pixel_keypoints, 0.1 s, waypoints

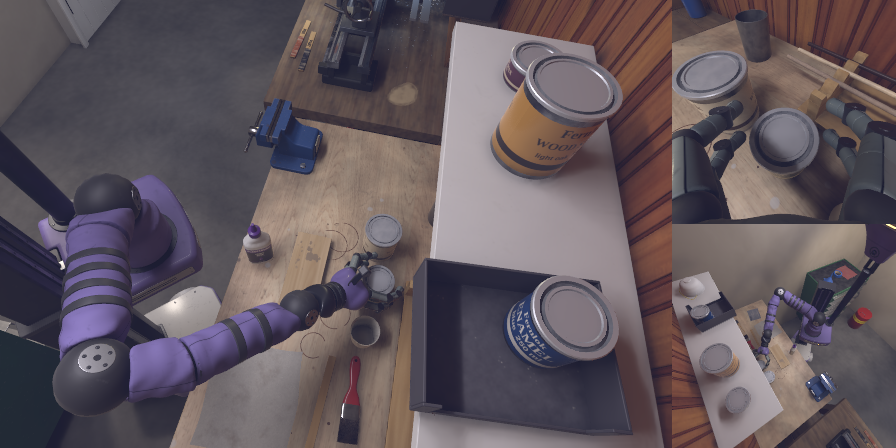R 105 124 920, 70 -16 70, 55 75 -38, 83, tips 18 -49 147, 18 50 147, -18 51 147, -18 -51 147. Camera 949, 5 -48 -87

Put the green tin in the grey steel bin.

R509599509533558505554601512t500508500i500491500m500489500r500511500
